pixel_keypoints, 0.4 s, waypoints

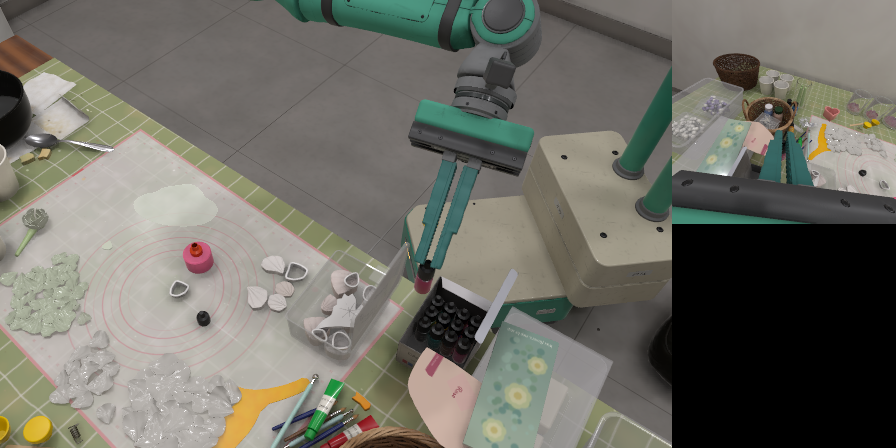R 107 36 658, -32 95 -2, -92 -31 23, 7. Camera 794, 0 -61 -79

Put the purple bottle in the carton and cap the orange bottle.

R633463577610606577595597574
